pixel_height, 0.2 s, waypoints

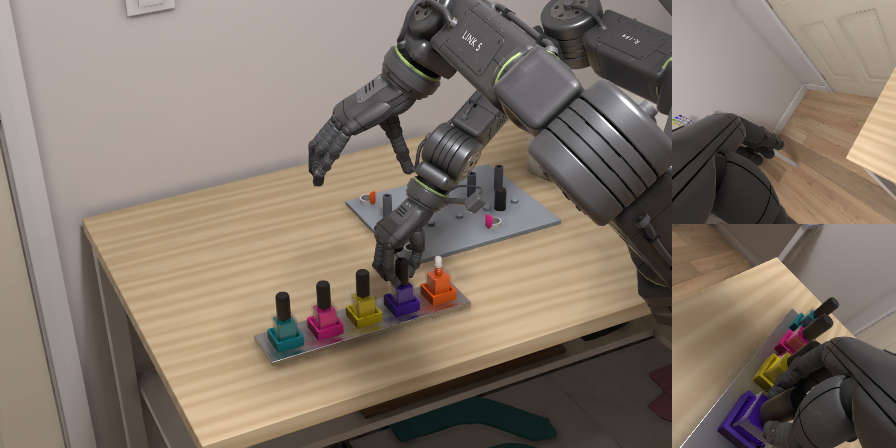R 61 926 1419, 2 100 1, -90 2 -44, 13, tips 11 27 104, 20 53 105, 5 52 105, -8 34 48, -18 34 44. L 7 581 1112, 0 100 0, 100 0 2, 81, tips 13 10 103, 18 -89 104, 3 -90 105, -11 -90 102, -24 -88 86. Base. Camera 993, -2 51 86, 100 4 0

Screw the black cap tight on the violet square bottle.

R400274067500568502487t503512496i498491497m500494498r499501499l500501499 L363167412500500500500 B500500500
